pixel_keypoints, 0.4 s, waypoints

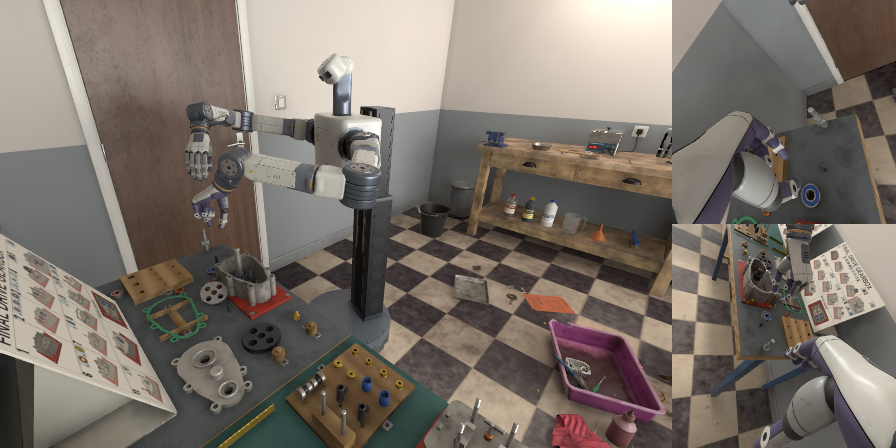R -466 -186 1144, -1 91 42, 16 41 -90, 96, tips 15 -12 123, 21 106 124, 4 106 125, -13 107 122, -28 104 102. L -356 -1 933, -4 92 40, 93 18 -31, 14, tips 15 -27 124, 15 -67 126, 6 -44 72, -10 -40 64, -22 -40 58. Base. Camera 1379, 1 -91 -41

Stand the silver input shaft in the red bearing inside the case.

R366372500t500500500i500500500r500500500l500500500 L360442602369496600363494597t500500500i500500500m500500503r500500501l501500501 B500500500
